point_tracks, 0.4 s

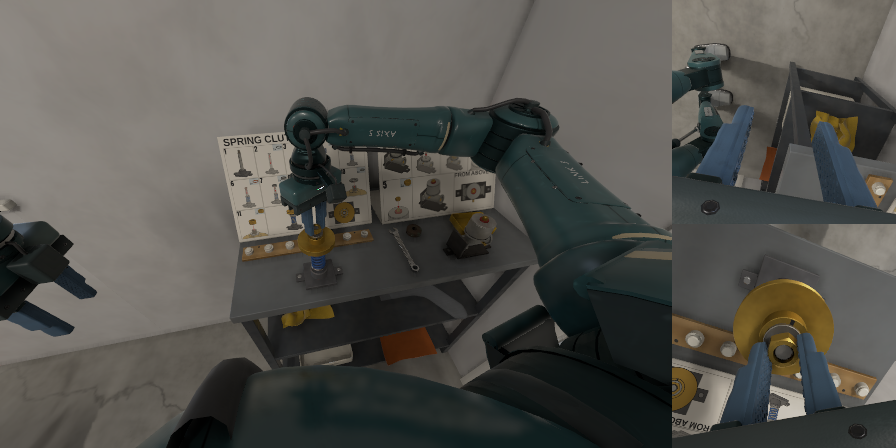R -45 4 477, -1 74 68, -71 47 -52, 21. L -381 122 323, 0 74 67, -20 -66 72, 46. Base. Camera 504, 0 -73 -68
0: (310.4, 175.0, 0.395)
1: (321.2, 220.1, 0.487)
2: (306.6, 229.4, 0.466)
10: (-17.7, 254.0, 0.242)
11: (84.3, 288.1, 0.346)
12: (54.6, 330.8, 0.299)
base: (0.000, 0.000, 0.000)

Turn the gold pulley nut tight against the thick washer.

0: (310.4, 175.2, 0.395)
1: (321.6, 224.2, 0.478)
2: (306.5, 225.7, 0.474)
